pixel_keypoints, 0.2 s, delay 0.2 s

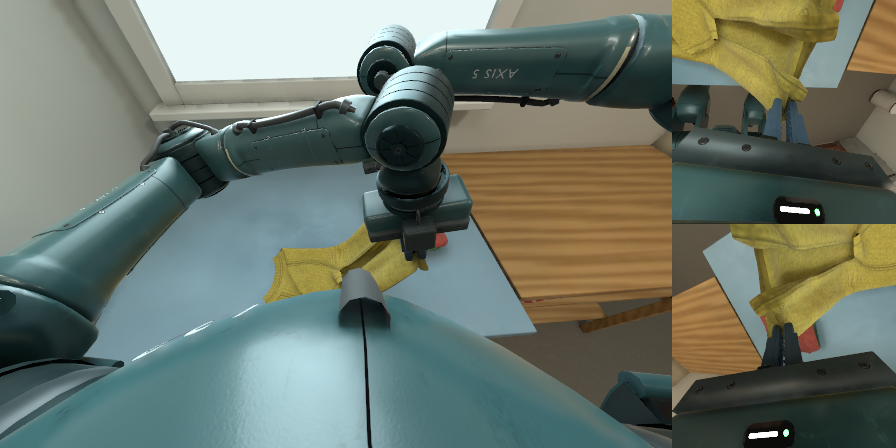R 122 -64 419, 30 59 75, -95 17 25, 4. L 119 40 338, 29 59 75, 96 -16 -24, 8. Base. Head 5 52. Camera 566, 0 -62 -79

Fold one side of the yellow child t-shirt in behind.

R556345457571435464561438462 L574441441590527454573530453 B500500500
